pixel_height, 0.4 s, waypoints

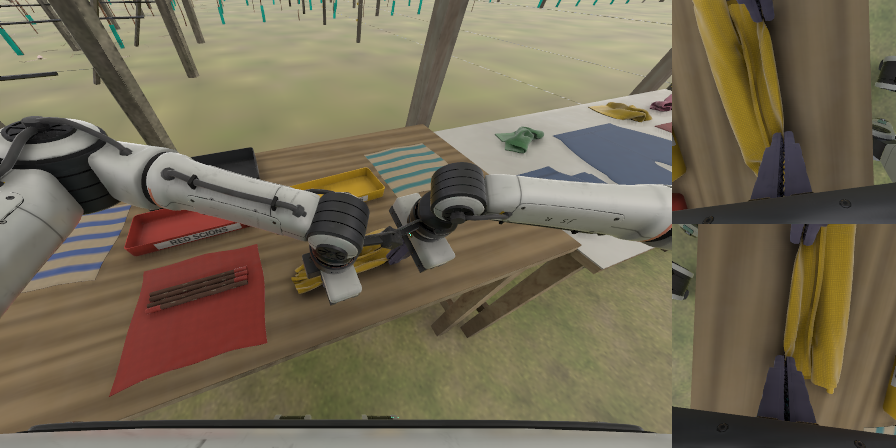R 134 442 284, -9 97 24, -32 -25 91, 2. L -18 442 228, -8 97 24, 33 25 -91, 3. Base. Head 0 49. Camera 468, 0 75 66, 100 0 0

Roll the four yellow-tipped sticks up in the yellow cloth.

R394258026497500498515 L328280026496500499514 B500500500 E500500
